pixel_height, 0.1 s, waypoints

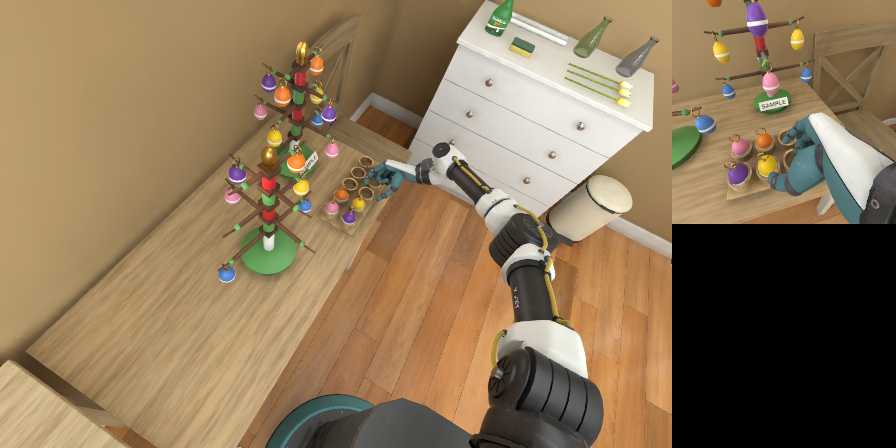R 245 809 634, -58 74 -34, -50 0 87, 31, tips 15 15 124, 15 79 126, 6 43 74, -10 40 66, -22 39 60. Base. Camera 904, 14 84 52, 99 -16 0

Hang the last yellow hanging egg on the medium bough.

R373188095500501500501t500500500i500500500m500500500r500501499l500499499 B500501500
